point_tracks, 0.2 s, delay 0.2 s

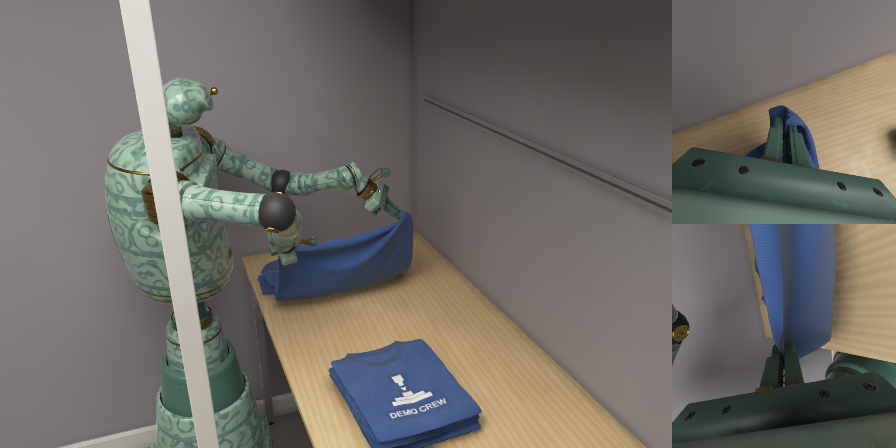R -157 91 1922, -6 27 96, 30 92 -24, 4. L 204 -29 1981, 78 57 26, -20 62 -76, 6. Base. Camera 1072, -4 -91 -41
0: (283.6, 243.0, 1.807)
1: (283.4, 248.7, 1.925)
2: (285.6, 255.9, 1.919)
10: (370.2, 192.0, 1.950)
11: (398.3, 216.4, 1.972)
12: (399.3, 211.4, 1.991)
base: (0.000, 0.000, 0.000)

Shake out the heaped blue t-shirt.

0: (281.8, 240.4, 1.823)
1: (281.4, 246.2, 1.942)
2: (283.6, 253.3, 1.936)
10: (366.9, 189.7, 1.970)
11: (394.7, 213.9, 1.992)
12: (395.7, 208.8, 2.013)
base: (0.006, -0.014, -0.012)
